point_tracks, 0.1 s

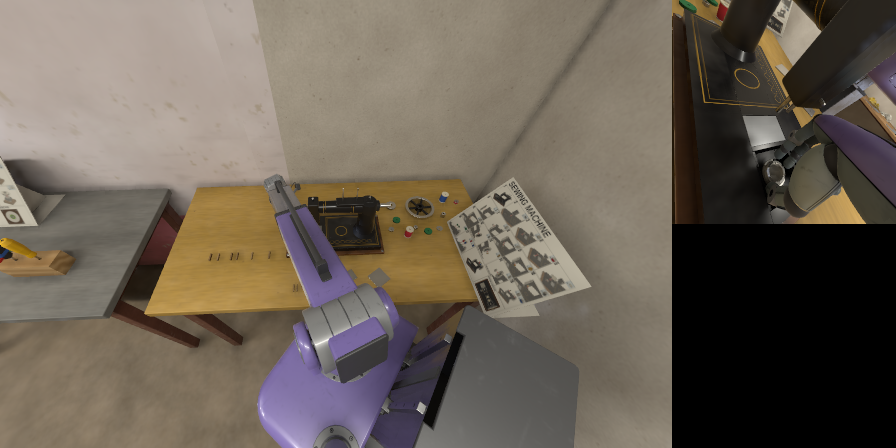R -142 35 1014, 0 63 78, 68 57 -46, 28, tips 14 23 122, 24 67 123, 6 63 121, -8 30 70, -17 31 62. Base. Head -55 53. Camera 1669, 0 -60 -80
0: (297.9, 212.5, 0.920)
1: (297.8, 228.1, 1.025)
2: (304.8, 234.8, 1.003)
3: (0.014, 0.023, 0.122)
4: (0.024, 0.067, 0.123)
5: (0.006, 0.063, 0.121)
6: (-0.008, 0.030, 0.070)
7: (-0.017, 0.031, 0.062)
base: (0.000, 0.000, 0.000)
head: (-0.963, 0.926)

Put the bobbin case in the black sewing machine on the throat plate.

0: (297.7, 212.1, 0.918)
1: (297.1, 227.2, 1.024)
2: (305.3, 235.2, 0.998)
3: (0.015, 0.018, 0.122)
5: (0.006, 0.070, 0.122)
6: (-0.007, 0.030, 0.070)
